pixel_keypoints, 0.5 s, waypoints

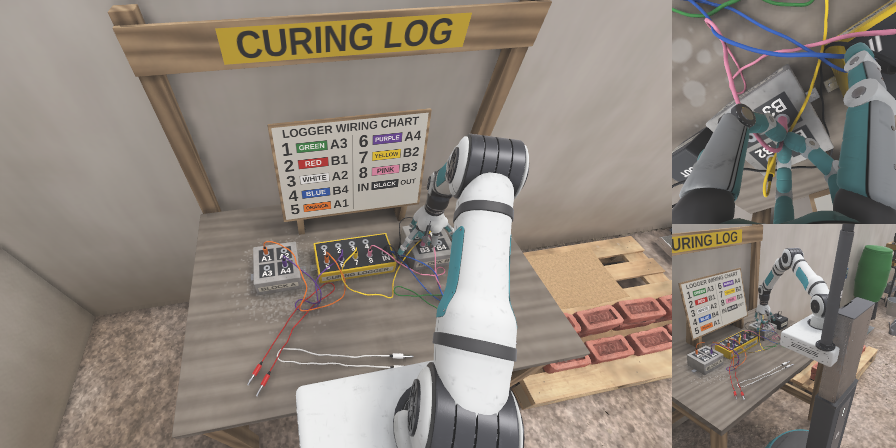R 301 52 1093, 0 65 76, -24 -74 63, 3, tips 0 -10 131, 98 -32 141, 5 6 131, -6 8 131, -99 -32 140. Base. Camera 975, 0 -65 -76

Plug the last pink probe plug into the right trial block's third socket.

R599463444594510441588494457t500487502i515495488m508512502r493510502l486495489 B500500500
